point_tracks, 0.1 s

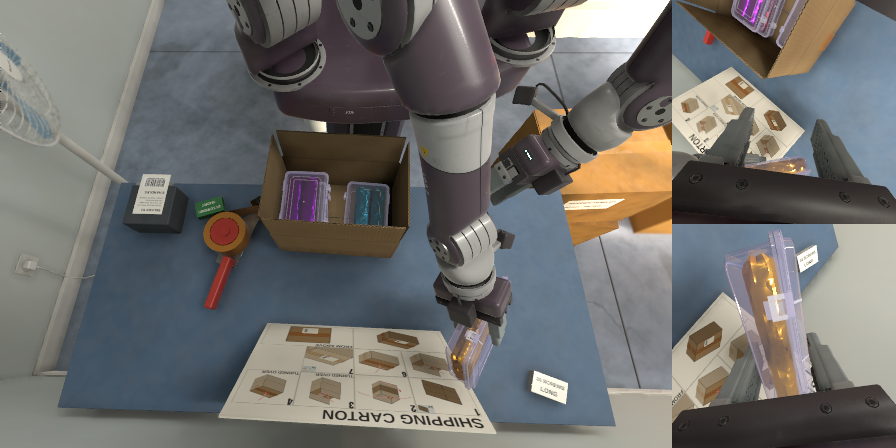R 235 170 529, 37 71 60, 72 19 -66, 51. L 242 -46 525, -45 44 77, 84 -8 54, 65. Base. Camera 825, -2 -34 -94
0: (468.8, 282.4, 0.457)
1: (456.3, 317.8, 0.553)
2: (499.9, 334.9, 0.506)
10: (554.5, 149.5, 0.432)
11: (497.3, 194.2, 0.548)
12: (466.6, 196.0, 0.502)
base: (0.000, 0.000, 0.000)

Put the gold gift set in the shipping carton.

0: (466.6, 278.1, 0.457)
1: (456.3, 315.2, 0.550)
2: (496.5, 330.6, 0.507)
10: (551.7, 145.2, 0.432)
11: (495.3, 191.1, 0.548)
12: (464.3, 192.6, 0.502)
base: (-0.043, -0.007, -0.089)
